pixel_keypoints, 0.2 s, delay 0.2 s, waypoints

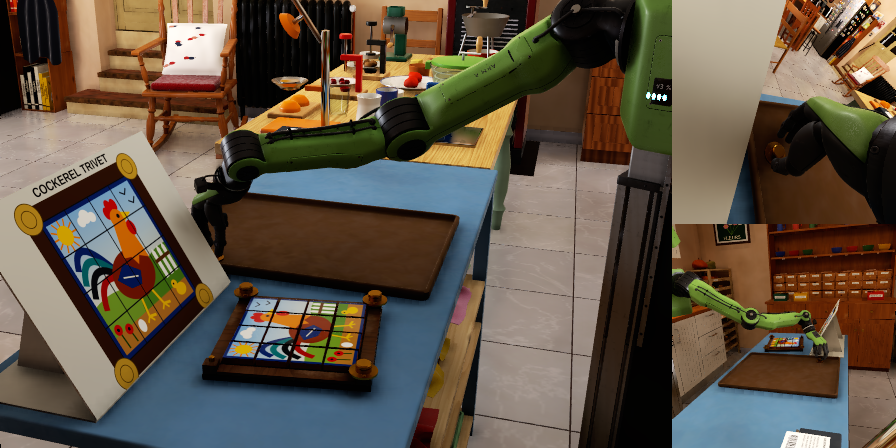R -231 38 1441, 0 93 37, -60 -30 74, 34, tips 15 22 124, 24 71 125, 6 71 125, -10 40 66. Base. Camera 605, 1 -93 -37

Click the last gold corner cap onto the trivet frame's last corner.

R373447503384545502369529504t500499500i500500500m500500500r500500500 B500500500
